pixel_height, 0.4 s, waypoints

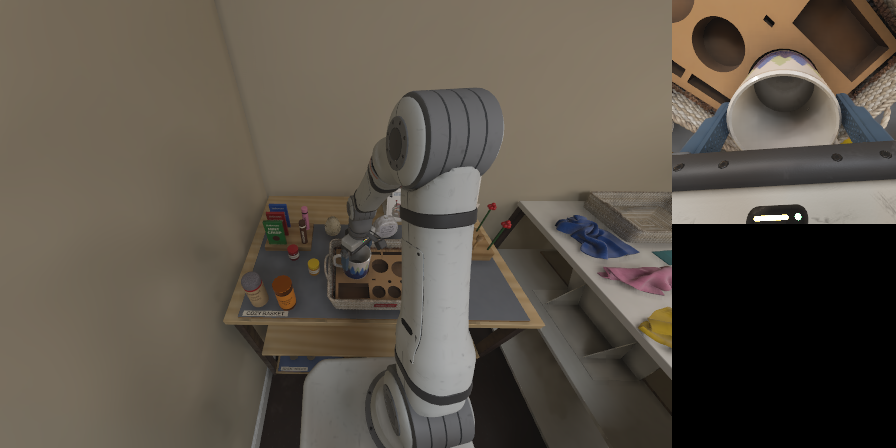R 71 622 471, 1 100 0, -71 0 -70, 103. Base. Camera 748, 0 70 71, 100 0 0

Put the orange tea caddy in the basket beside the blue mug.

R356249165500500500500 B500500500
